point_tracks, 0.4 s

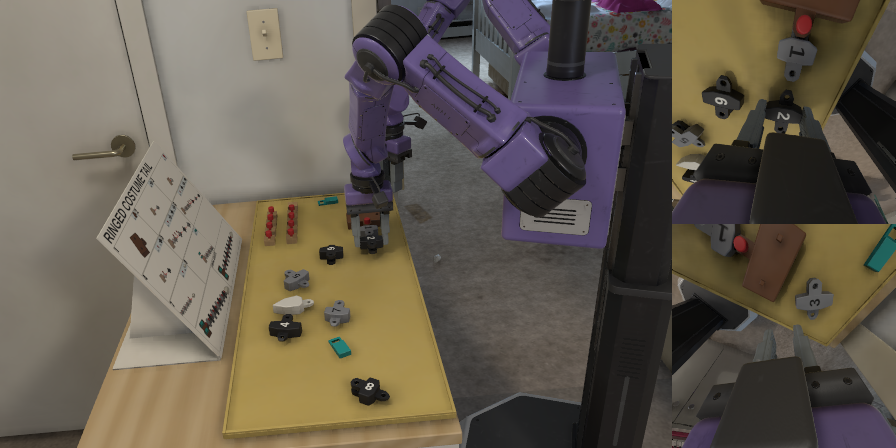R 131 -95 1489, 7 88 48, -66 -31 68, 27. L 75 30 1338, 8 88 47, 100 -9 1, 49. Base. Camera 1500, -8 -87 -48
0: (388.4, 135.2, 1.432)
1: (397.3, 185.6, 1.473)
2: (382.9, 180.2, 1.505)
10: (367.0, 186.3, 1.281)
11: (386.1, 235.7, 1.338)
12: (354.0, 238.7, 1.338)
base: (0.000, 0.000, 0.000)

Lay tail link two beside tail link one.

10: (367.0, 191.5, 1.290)
11: (383.1, 240.7, 1.347)
12: (357.1, 242.9, 1.347)
